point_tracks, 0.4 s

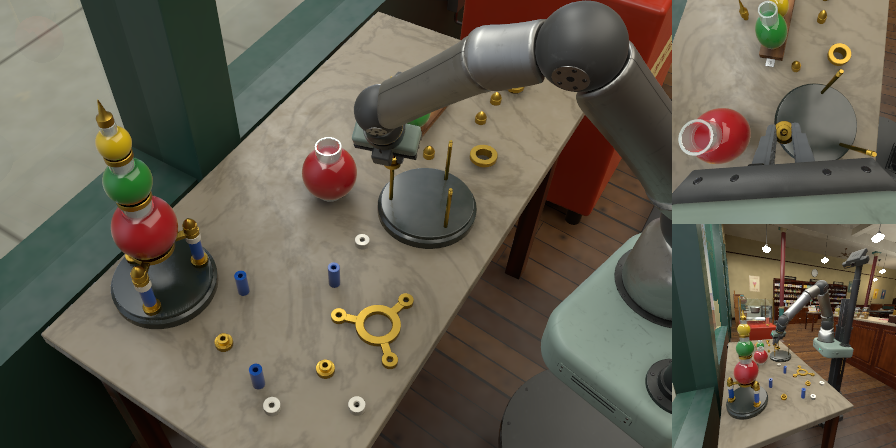R 104 -127 1314, 17 22 96, 95 22 -22, 20. Base. Camera 1085, -3 -64 -77
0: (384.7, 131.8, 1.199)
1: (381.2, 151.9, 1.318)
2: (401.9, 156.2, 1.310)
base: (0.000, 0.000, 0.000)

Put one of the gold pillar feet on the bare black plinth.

0: (383.9, 158.4, 1.248)
1: (385.4, 176.5, 1.365)
2: (395.5, 178.7, 1.361)
